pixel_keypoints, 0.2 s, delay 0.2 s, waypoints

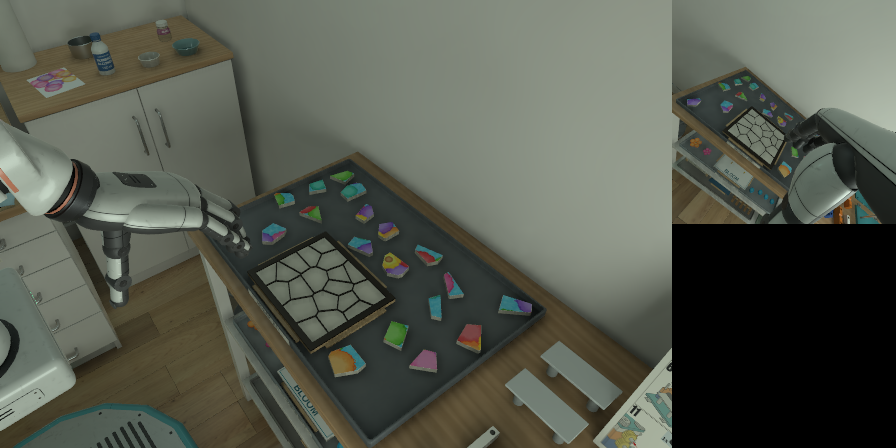R -223 56 694, 3 74 68, 75 -46 47, 136, tips 21 -16 175, 30 148 177, 6 149 178, -18 150 173, -40 147 146. Base. Camera 807, -3 -74 -68

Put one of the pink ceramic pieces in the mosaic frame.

R318461501288603501389519501t500500500 B599400448
